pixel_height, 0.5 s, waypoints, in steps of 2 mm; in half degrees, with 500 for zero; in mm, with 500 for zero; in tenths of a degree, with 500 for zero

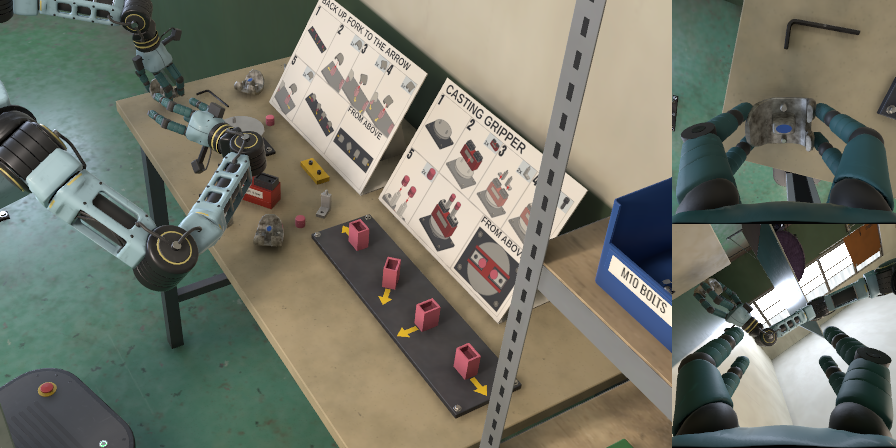R -303 1036 1563, -73 0 68, -59 -50 -64, 83, tips 19 -50 131, 19 49 131, -19 49 131, -19 -49 131. L -381 1180 1864, 17 98 14, 72 -2 -69, 62, tips 19 38 131, 19 -40 131, -19 -37 131, -19 39 131. Base. Camera 2116, 2 65 76, 100 -3 0

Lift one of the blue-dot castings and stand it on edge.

R169104541500500500501t500500500i500500500m500500500r500500500 L146070511461480459485t500475495i500538490m500537489r500462489 B500500500
